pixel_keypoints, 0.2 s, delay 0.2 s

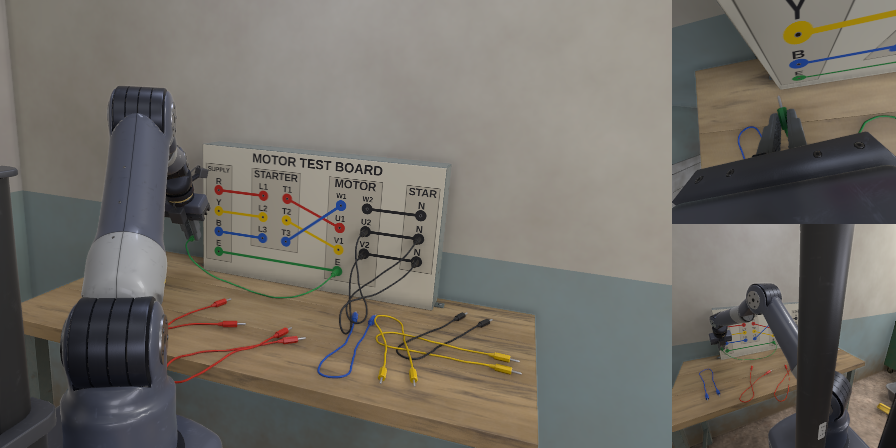R -359 26 1355, 5 72 69, 98 10 -18, 12. Base. Camera 503, 5 -97 -25

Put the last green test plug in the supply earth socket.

R341458508353511507360513506
